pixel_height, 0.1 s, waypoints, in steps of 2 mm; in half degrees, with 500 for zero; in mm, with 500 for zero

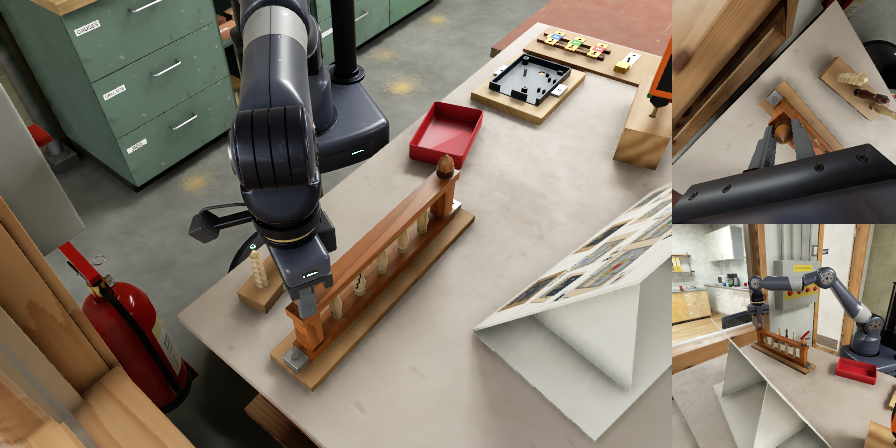R -75 520 380, 0 100 0, -39 0 92, 24. Camera 1561, -5 72 69, 100 7 0

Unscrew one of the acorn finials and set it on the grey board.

R301294522500397500476
